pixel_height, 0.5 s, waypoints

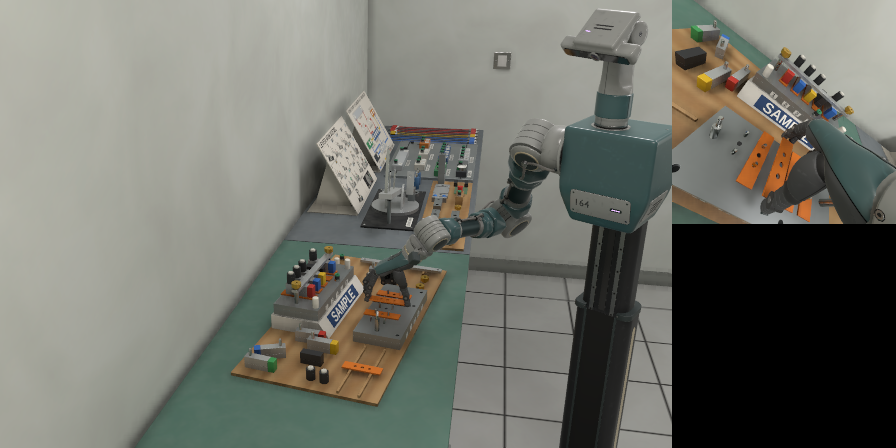R 125 887 1655, -2 100 1, -94 -2 34, 92, tips 15 -7 124, 24 99 126, 6 99 125, -10 42 57, -22 41 52. Base. Camera 959, 0 38 93, 100 1 0

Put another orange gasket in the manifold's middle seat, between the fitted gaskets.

R385299068503504496485t500506501i500496501m500497500r500500500l501500500
